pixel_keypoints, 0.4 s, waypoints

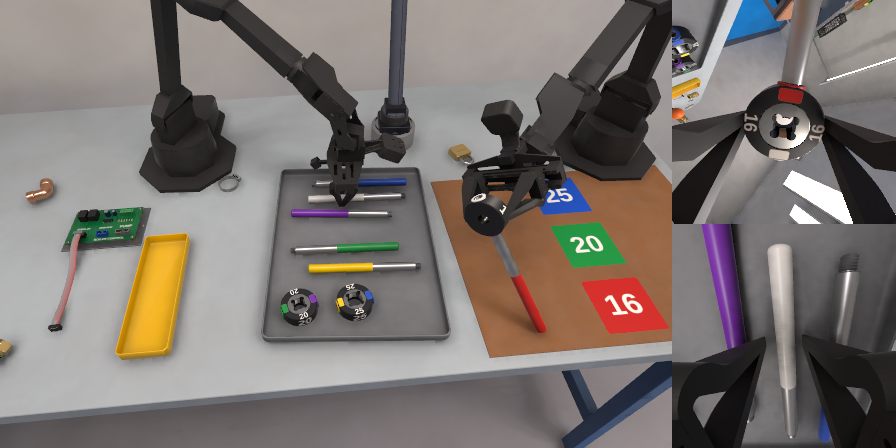R 14 -56 890, 1 67 74, -3 -74 67, 33. L 217 -16 630, -60 61 -51, 65 1 -76, 59. Camera 647, -2 -66 -75

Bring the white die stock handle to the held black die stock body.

R506387500507470502505446498 L680414500672481507628482494
